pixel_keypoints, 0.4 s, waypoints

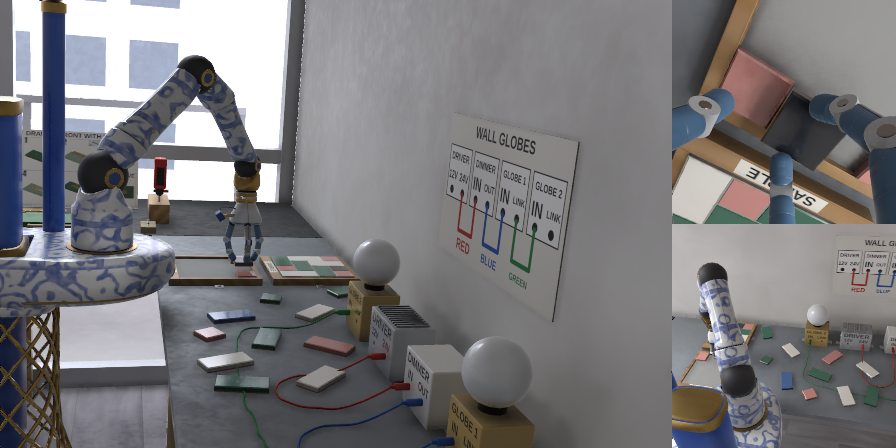R -256 88 2162, -5 99 12, -27 -13 95, 55, tips 0 -45 147, 27 13 150, -28 13 150. Base. Camera 638, 8 -97 -22

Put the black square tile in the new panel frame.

R410483500409549504406544497t500501500i490498497m511498497 B499500500
